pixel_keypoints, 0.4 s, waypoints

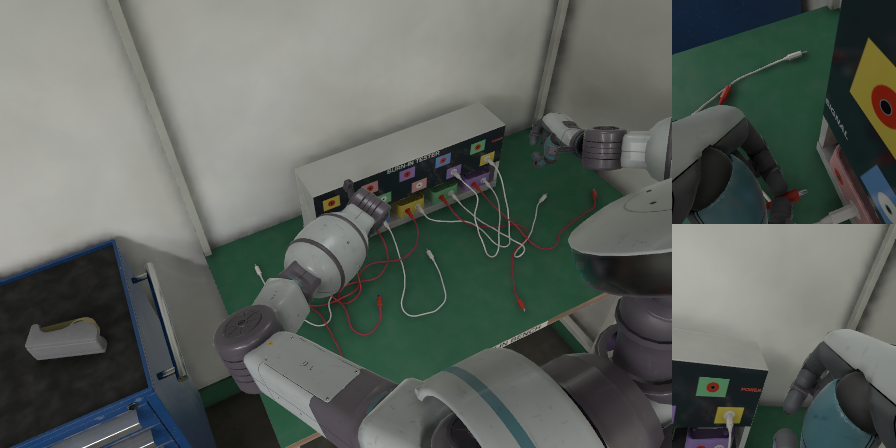R 496 -183 1418, -20 38 90, 4 -92 39, 7, tips 24 39 133, 26 78 135, 9 55 93. L 32 83 1493, 30 27 92, 80 -60 -8, 0, tips 25 -46 133, 27 -69 136, 9 -56 78. Base. Camera 1190, -8 -68 -73

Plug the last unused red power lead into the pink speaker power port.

R722352500696399499695381501t500500500i500500500m500500500 L494521511511533510503543511t501493497i502508495m500500500 B500500500
